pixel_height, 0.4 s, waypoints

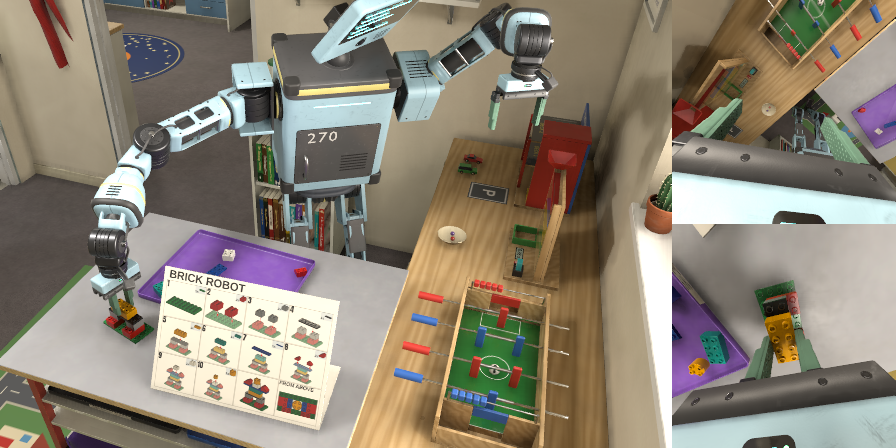R -525 1100 1133, 0 100 0, -58 0 -82, 30. L 464 663 1365, 0 100 0, -97 0 -24, 110. Base. Camera 1175, 1 59 81, 100 -3 0

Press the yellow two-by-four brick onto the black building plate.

R123306074500500500470 L513121512 B500500500
